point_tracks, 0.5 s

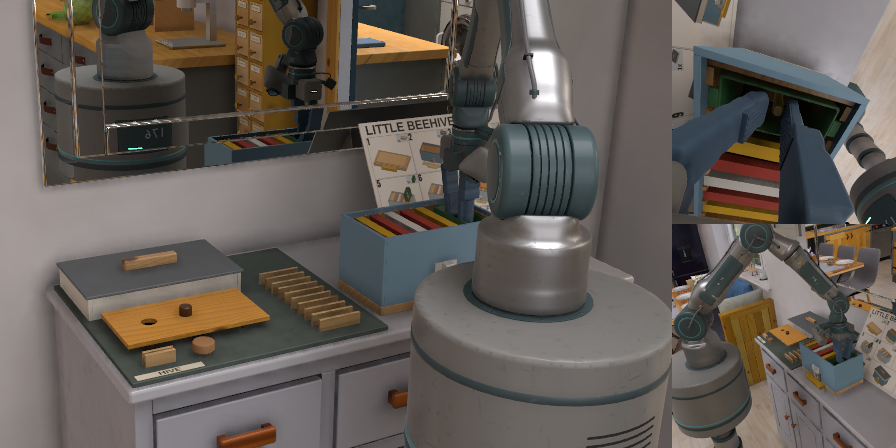R 241 -14 1911, -2 94 33, 50 29 -81, 19. Base. Camera 748, 3 -94 -33
0: (466.6, 154.3, 1.871)
1: (456.4, 212.8, 1.926)
2: (468.7, 218.7, 1.895)
base: (0.000, 0.000, 0.000)

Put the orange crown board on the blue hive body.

0: (429.4, 135.3, 1.819)
1: (420.4, 196.4, 1.873)
2: (432.6, 201.8, 1.842)
